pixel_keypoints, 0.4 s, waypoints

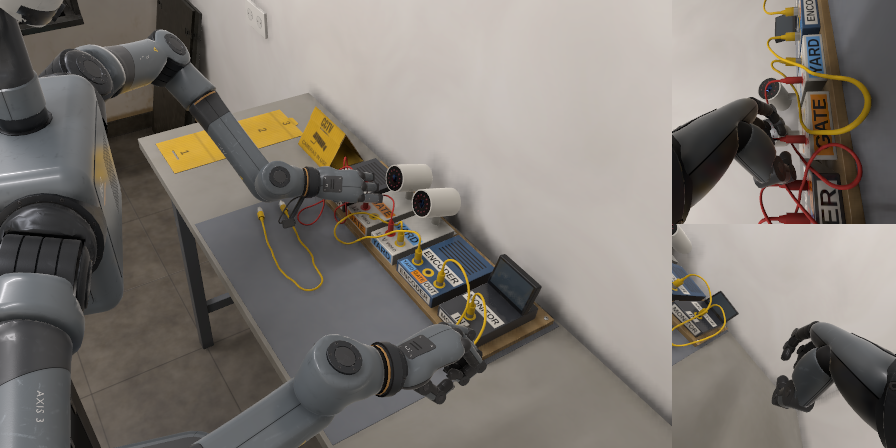R 171 208 860, 58 61 55, 68 -73 9, 13, tips 17 26 108, 26 66 109, 6 44 75, -13 40 67. L 70 -70 1389, 55 -3 83, -83 -6 55, 12, tips 17 -26 107, 26 -66 109, 6 -43 76, -13 -41 66. Base. Camera 927, 1 -76 -65

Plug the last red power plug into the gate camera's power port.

R579659501614741500632711500t500500500i500501500m500499499r500500501 L496446484518447487534448484t500500500i500499500m500500499r500500500 B500500500
